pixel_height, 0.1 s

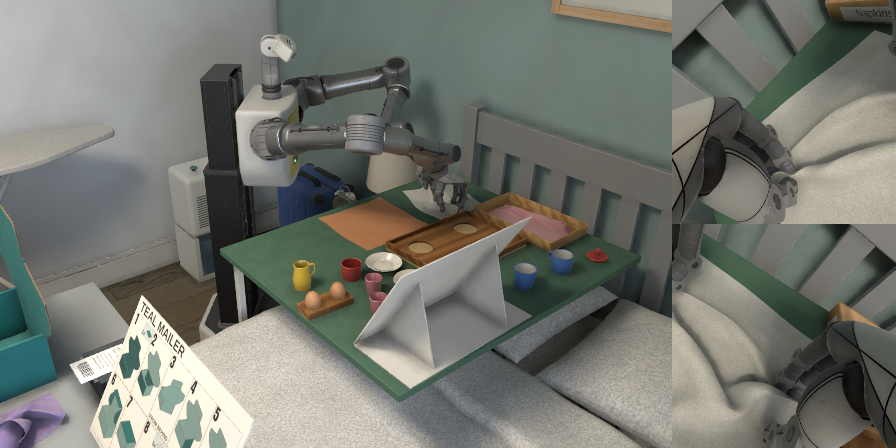R 355 959 1930, -4 100 -2, 90 4 43, 23, tips 16 32 134, 25 71 135, 7 72 135, -11 70 131. L 304 960 2089, -3 100 -1, -94 -4 -35, 0, tips 19 -51 128, 24 -63 132, 6 -65 132, -11 -69 131. Base. Camera 978, -1 47 88, 100 1 0

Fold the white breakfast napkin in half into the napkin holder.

R447206019500500500488t501513496i499492497m500496499r500497500 Lt500485493i498513495m500503499r500504500 B500500500
